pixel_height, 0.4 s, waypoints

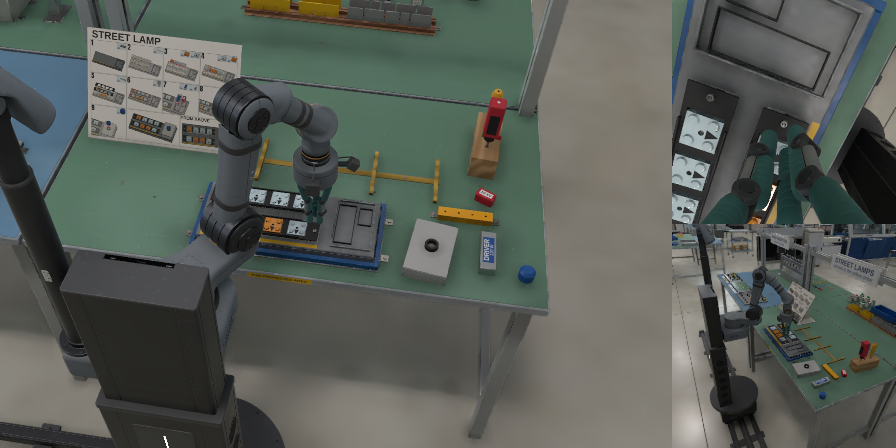R -3 1344 1176, 1 100 0, 82 -1 -57, 13. Base. Camera 1453, 3 76 65, 100 -3 0

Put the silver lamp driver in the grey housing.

R314215108500500500500 B501450500
